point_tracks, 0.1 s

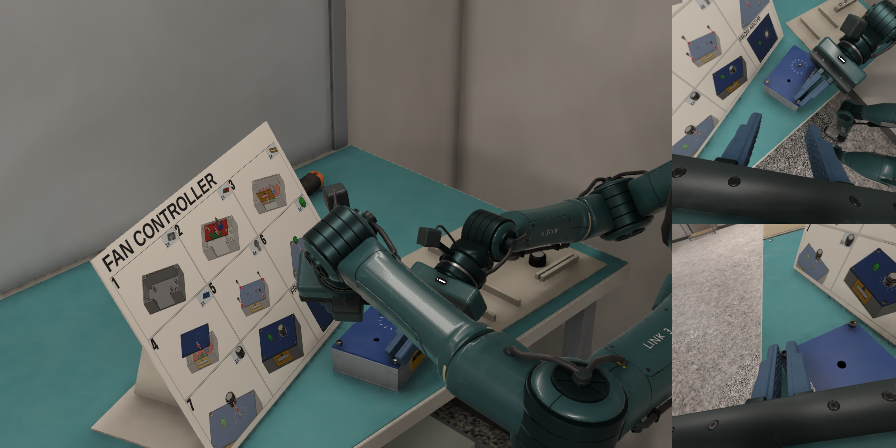R 84 168 1477, -61 73 -30, -71 -33 62, 8. L 25 94 1322, 10 36 93, 99 4 -12, 50. Base. Camera 1783, -2 -87 -49
0: (451.2, 282.5, 1.513)
1: (406.5, 354.9, 1.468)
2: (390.8, 346.4, 1.485)
10: (347.2, 270.4, 1.211)
11: (385.7, 304.1, 1.318)
12: (326.5, 301.1, 1.326)
base: (0.000, 0.000, 0.000)

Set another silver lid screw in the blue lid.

0: (451.2, 283.1, 1.513)
1: (410.5, 357.7, 1.464)
2: (386.9, 344.9, 1.490)
10: (347.3, 270.5, 1.211)
11: (385.8, 304.2, 1.318)
12: (326.5, 301.2, 1.326)
